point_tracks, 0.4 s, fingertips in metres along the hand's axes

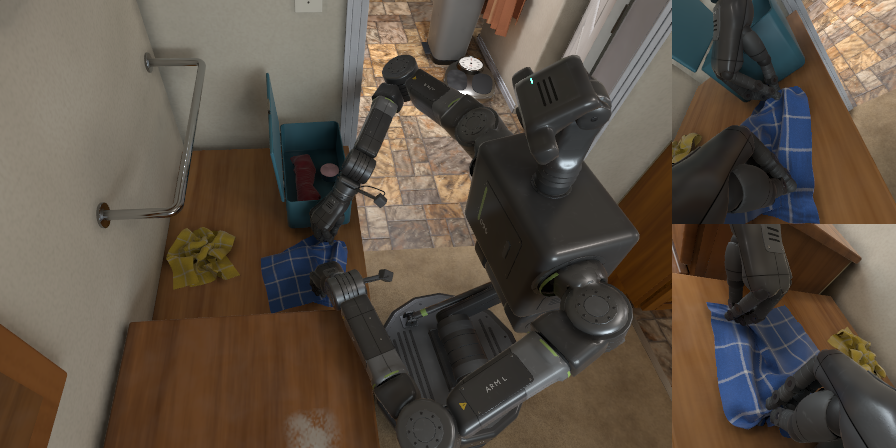R -18 38 1198, -3 60 80, -74 52 -42, 0, tips 15 42 125, 27 49 125, 5 50 126, -12 47 122, -27 49 109. L -6 171 1120, -3 61 79, 33 75 -57, 0, tips 10 -51 123, 18 -48 124, 4 -54 128, -13 -47 122, -27 -49 109. Base. Camera 1021, 3 -60 -80
0: (329.2, 209.4, 1.103)
1: (331.0, 235.2, 1.203)
2: (325.5, 239.1, 1.194)
3 thumb: (0.015, 0.042, 0.125)
4 index: (0.027, 0.049, 0.125)
5 middle: (0.005, 0.050, 0.126)
6 ring: (-0.012, 0.047, 0.122)
7 little: (-0.027, 0.049, 0.109)
10: (334.0, 265.2, 1.025)
11: (333.9, 293.8, 1.115)
12: (331.3, 287.2, 1.126)
13 thumb: (0.010, -0.051, 0.123)
14 index: (0.018, -0.048, 0.124)
15 middle: (0.004, -0.054, 0.128)
16 ring: (-0.013, -0.047, 0.122)
17 little: (-0.027, -0.049, 0.109)
base: (0.000, 0.000, 0.000)

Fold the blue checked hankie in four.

0: (329.2, 209.4, 1.103)
1: (331.1, 235.2, 1.203)
2: (325.4, 239.2, 1.194)
3 thumb: (0.019, 0.068, 0.112)
4 index: (0.020, 0.035, 0.119)
5 middle: (0.005, 0.042, 0.122)
7 little: (-0.027, 0.050, 0.109)
10: (334.9, 265.2, 1.023)
11: (334.3, 293.6, 1.113)
12: (331.8, 286.9, 1.124)
13 thumb: (0.016, -0.062, 0.117)
14 index: (0.021, -0.041, 0.122)
15 middle: (0.004, -0.048, 0.124)
16 ring: (-0.013, -0.053, 0.122)
17 little: (-0.028, -0.053, 0.110)
